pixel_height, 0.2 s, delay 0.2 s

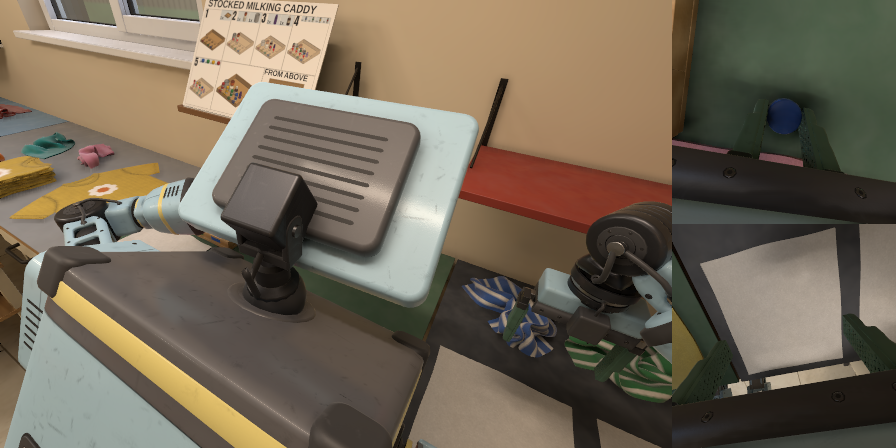R 338 403 275, 0 100 0, 87 0 -50, 110. L -183 582 692, 18 94 30, 86 -1 -51, 31. Base. Camera 607, 3 57 82, 100 -5 0

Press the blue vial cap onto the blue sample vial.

R553349204 L251232078500500500469
